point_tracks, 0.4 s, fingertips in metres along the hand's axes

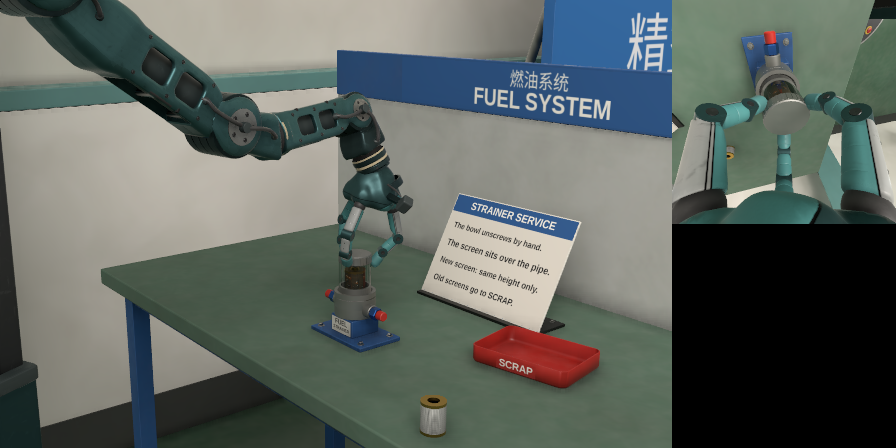R 36 54 1491, -22 95 23, -97 -21 -10, 49, tips 0 -31 152, 30 18 152, -29 17 152. Base. Camera 567, 0 -97 -25
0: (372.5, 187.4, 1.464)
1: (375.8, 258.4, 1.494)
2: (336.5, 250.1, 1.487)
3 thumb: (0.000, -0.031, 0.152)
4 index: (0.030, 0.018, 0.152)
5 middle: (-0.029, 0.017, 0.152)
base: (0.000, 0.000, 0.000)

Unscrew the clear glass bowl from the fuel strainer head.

0: (367.1, 185.4, 1.479)
1: (366.7, 254.8, 1.509)
2: (342.3, 253.3, 1.475)
3 thumb: (0.000, -0.013, 0.145)
4 index: (0.006, 0.003, 0.141)
5 middle: (-0.005, 0.003, 0.141)
